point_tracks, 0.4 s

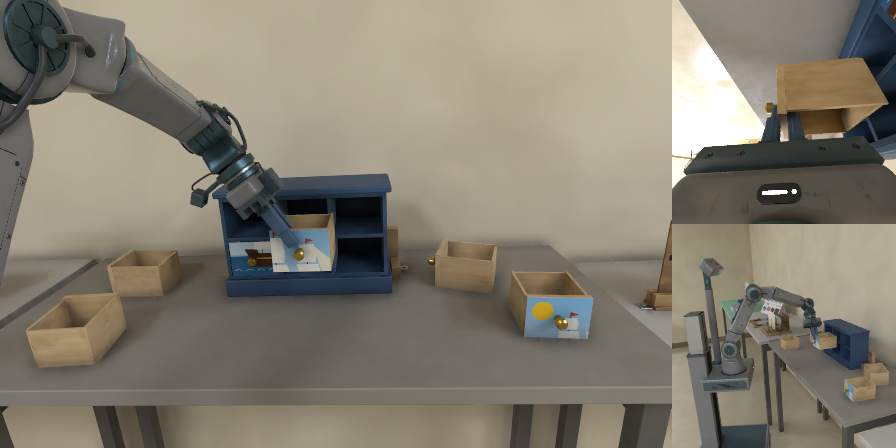R -76 23 721, 60 78 20, 7 -30 95, 9. Base. Camera 416, -5 -95 -30
0: (244.5, 179.8, 0.697)
1: (288.5, 239.5, 0.707)
2: (291.4, 233.8, 0.735)
base: (0.000, 0.000, 0.000)

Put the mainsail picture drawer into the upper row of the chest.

0: (232.8, 170.2, 0.698)
1: (277.7, 228.9, 0.713)
2: (280.1, 225.1, 0.732)
